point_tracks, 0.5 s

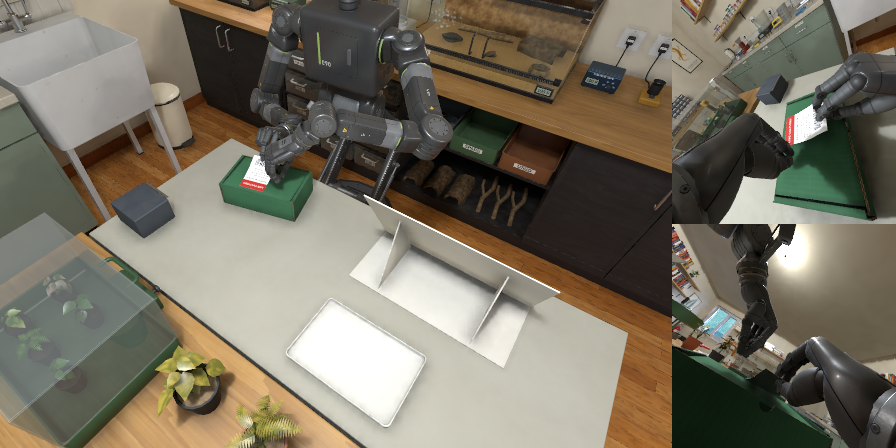R -210 -197 1176, -33 89 -32, -11 -37 -92, 0, tips 15 41 123, 23 51 125, 6 52 124, -10 43 56, -22 42 51. L -161 -144 1109, -12 67 73, 99 1 15, 0, tips 14 -42 124, 22 -51 126, 4 -50 125, -12 -51 121, -27 -53 109. Base. Camera 1660, 1 -67 -75
0: (280.2, 125.8, 1.214)
1: (266.4, 159.6, 1.186)
2: (264.6, 156.2, 1.167)
3: (0.015, 0.041, 0.123)
4: (0.023, 0.051, 0.125)
5: (0.006, 0.052, 0.124)
6: (-0.010, 0.043, 0.056)
7: (-0.022, 0.042, 0.051)
10: (279.3, 137.5, 1.021)
11: (282.2, 172.5, 1.110)
12: (275.1, 172.3, 1.107)
13: (0.014, -0.042, 0.124)
14: (0.022, -0.051, 0.126)
15: (0.004, -0.050, 0.125)
16: (-0.012, -0.051, 0.121)
17: (-0.027, -0.053, 0.109)
base: (0.000, 0.000, 0.000)

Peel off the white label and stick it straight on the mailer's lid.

0: (281.2, 127.4, 1.220)
1: (267.2, 161.1, 1.192)
2: (265.4, 157.6, 1.173)
3: (0.015, 0.054, 0.118)
4: (0.022, 0.045, 0.121)
5: (0.006, 0.047, 0.122)
7: (-0.021, 0.041, 0.051)
10: (277.4, 138.6, 1.021)
11: (280.4, 173.5, 1.111)
12: (273.3, 173.3, 1.107)
13: (0.016, -0.045, 0.124)
14: (0.021, -0.048, 0.125)
15: (0.004, -0.049, 0.125)
